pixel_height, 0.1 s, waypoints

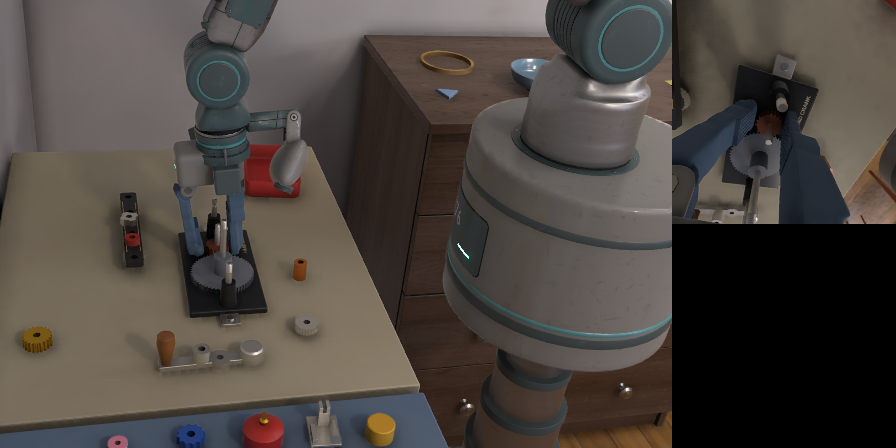R -83 631 955, 9 100 2, 97 -9 23, 35. Base. Camera 652, 5 52 85, 100 -10 0

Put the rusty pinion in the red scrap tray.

R227241022500500500476 B500500500
